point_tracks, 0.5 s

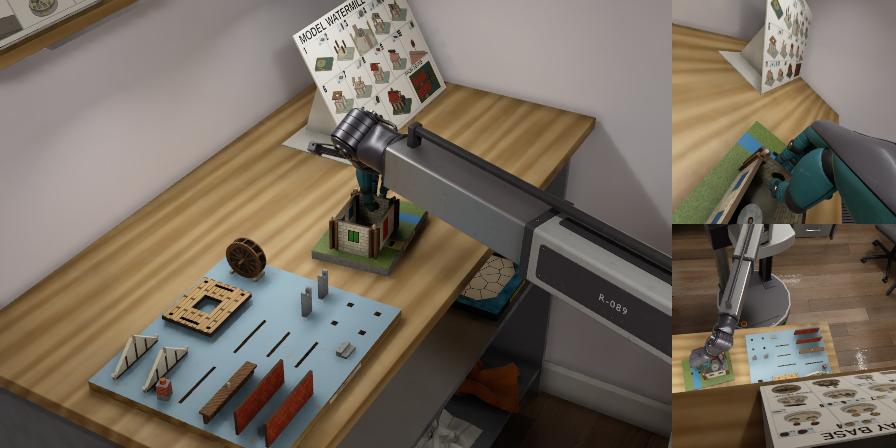R 72 -44 1911, 3 83 56, 41 -52 75, 14, tips 15 33 122, 24 62 123, 6 62 123, -9 31 78, -18 32 70. Base. Camera 1954, -2 -83 -56
0: (373.0, 143.1, 1.845)
1: (370.2, 204.0, 1.898)
2: (377.1, 194.8, 1.924)
3: (0.015, 0.033, 0.122)
4: (0.024, 0.062, 0.123)
5: (0.006, 0.062, 0.123)
6: (-0.009, 0.031, 0.078)
7: (-0.018, 0.032, 0.070)
base: (0.000, 0.000, 0.000)

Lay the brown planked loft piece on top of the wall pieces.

0: (367.2, 125.1, 1.811)
1: (364.4, 188.6, 1.862)
2: (371.6, 177.5, 1.894)
3: (0.015, 0.028, 0.122)
4: (0.024, 0.067, 0.123)
5: (0.006, 0.067, 0.123)
6: (-0.008, 0.032, 0.078)
